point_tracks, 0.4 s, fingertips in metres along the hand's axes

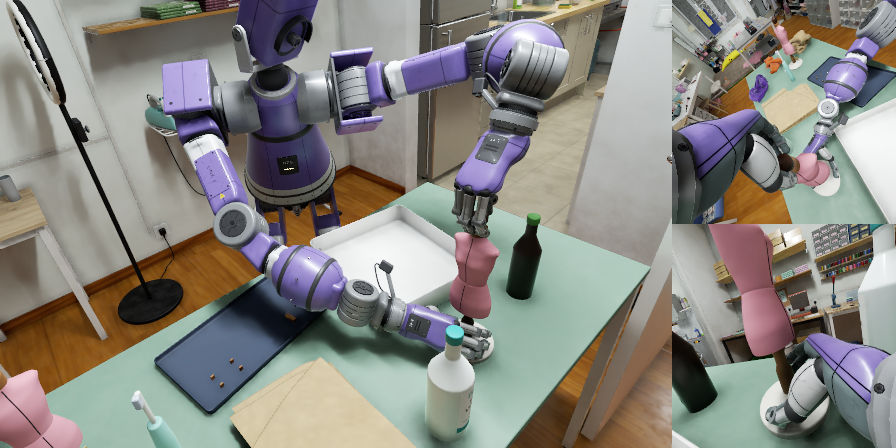R 255 202 802, 80 23 55, 52 21 -83, 63, tips 16 9 124, 21 87 125, 4 87 125, -13 87 121. L 226 -13 653, 23 75 63, 73 -55 39, 29, tips 15 -24 125, 21 -69 126, 4 -69 125, -13 -70 122. Base. Camera 661, -9 -83 -55
0: (424.6, 320.6, 0.735)
1: (450.5, 318.5, 0.836)
2: (483.8, 336.2, 0.767)
3 thumb: (0.016, 0.009, 0.124)
4 index: (0.021, 0.087, 0.125)
5 middle: (0.004, 0.087, 0.125)
6 ring: (-0.013, 0.087, 0.121)
10: (476.7, 150.3, 0.578)
11: (487.0, 206.7, 0.663)
12: (468.3, 223.8, 0.644)
13 thumb: (0.015, -0.024, 0.125)
14 index: (0.021, -0.069, 0.126)
15 middle: (0.004, -0.069, 0.125)
16 ring: (-0.013, -0.070, 0.122)
base: (0.000, 0.000, 0.000)

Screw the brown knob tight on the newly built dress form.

0: (423.4, 323.0, 0.741)
1: (448.1, 321.1, 0.844)
2: (483.6, 339.7, 0.770)
3 thumb: (-0.003, 0.003, 0.122)
6 ring: (-0.013, 0.085, 0.122)
10: (492.8, 152.0, 0.568)
11: (474.3, 205.6, 0.669)
12: (483.9, 226.7, 0.633)
14 index: (0.021, -0.068, 0.126)
15 middle: (0.004, -0.068, 0.125)
